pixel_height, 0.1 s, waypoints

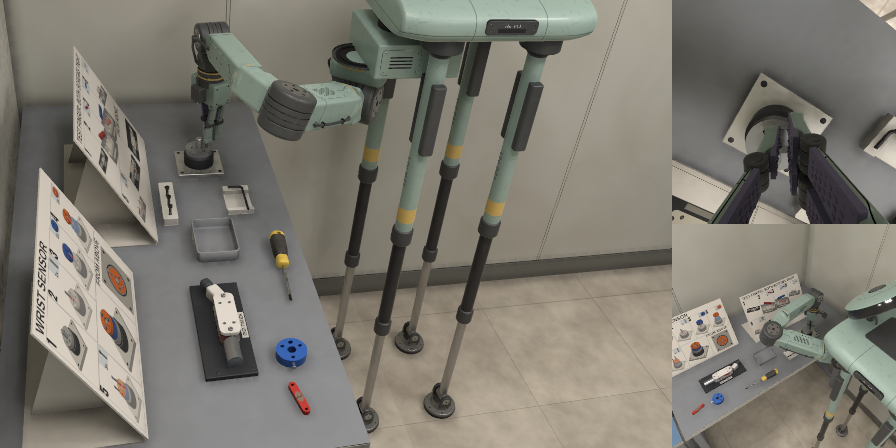R -193 987 1675, 0 100 0, 73 0 -68, 6. Base. Camera 1075, 7 59 81, 99 -11 0

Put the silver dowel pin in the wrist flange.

R209134084500501499494 B500500500
